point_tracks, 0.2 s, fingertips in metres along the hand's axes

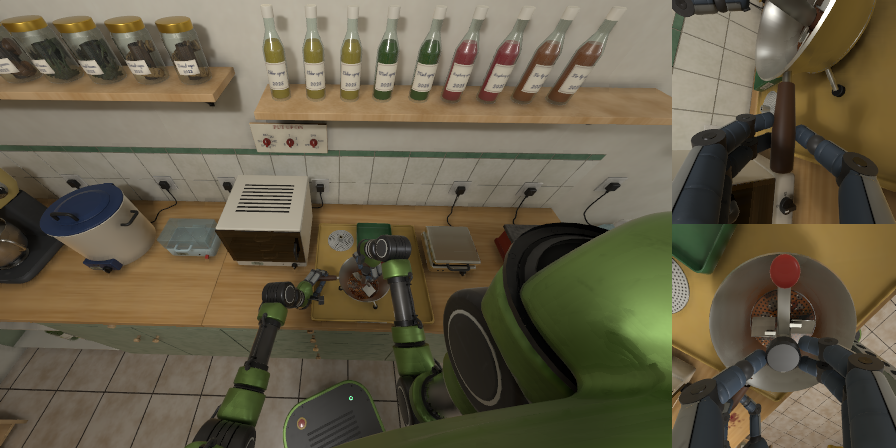R 106 166 869, 0 63 78, 66 58 -47, 30, tips 0 -25 145, 12 23 146, -12 21 146. L -50 203 914, 52 -30 80, -2 93 36, 17, tips 0 18 145, 12 -17 146, -12 -15 146. Base. Camera 1824, 0 -62 -78
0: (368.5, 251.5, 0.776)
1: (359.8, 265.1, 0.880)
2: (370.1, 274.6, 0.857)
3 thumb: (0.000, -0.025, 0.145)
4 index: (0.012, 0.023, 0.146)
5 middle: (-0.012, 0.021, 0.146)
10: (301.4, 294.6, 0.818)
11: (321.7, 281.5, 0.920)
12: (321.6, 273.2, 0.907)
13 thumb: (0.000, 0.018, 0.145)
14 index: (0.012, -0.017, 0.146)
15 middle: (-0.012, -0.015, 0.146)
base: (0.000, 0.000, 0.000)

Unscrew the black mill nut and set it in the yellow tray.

0: (368.3, 251.5, 0.774)
1: (361.2, 263.5, 0.883)
2: (368.2, 275.3, 0.854)
3 thumb: (0.000, -0.023, 0.144)
4 index: (0.012, 0.021, 0.146)
5 middle: (-0.012, 0.019, 0.146)
10: (301.4, 294.6, 0.818)
11: (321.6, 279.7, 0.917)
12: (321.6, 274.9, 0.910)
13 thumb: (0.000, 0.006, 0.141)
14 index: (0.012, -0.006, 0.142)
15 middle: (-0.012, -0.010, 0.144)
